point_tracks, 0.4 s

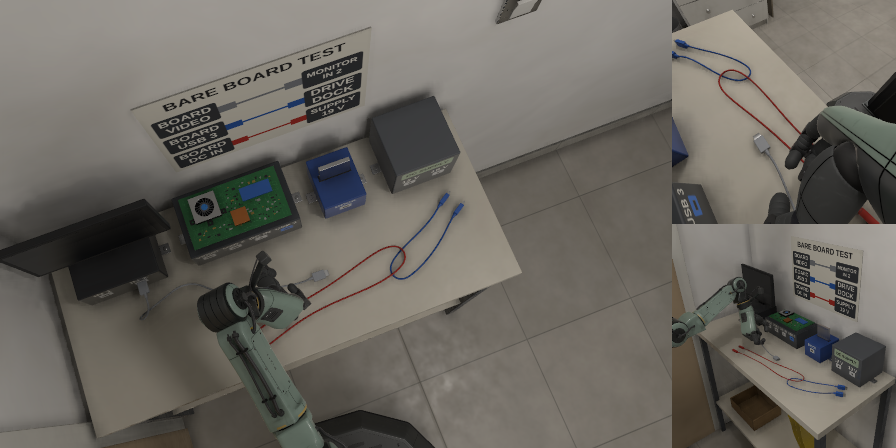R -116 117 1353, -11 -37 92, 74 59 32, 19, tips 22 29 129, 23 82 130, 8 52 90, -13 48 79. Camera 1418, 0 -26 -97
0: (281.8, 306.4, 1.242)
1: (273.1, 273.1, 1.346)
2: (287.3, 283.6, 1.359)
3: (0.022, 0.029, 0.129)
4: (0.023, 0.082, 0.130)
5: (0.008, 0.052, 0.090)
6: (-0.013, 0.048, 0.079)

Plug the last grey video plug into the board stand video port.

0: (284.4, 297.7, 1.265)
1: (291.0, 271.7, 1.379)
2: (304.1, 282.4, 1.380)
3: (0.022, 0.031, 0.128)
4: (0.023, 0.081, 0.131)
5: (0.007, 0.052, 0.090)
6: (-0.013, 0.048, 0.080)
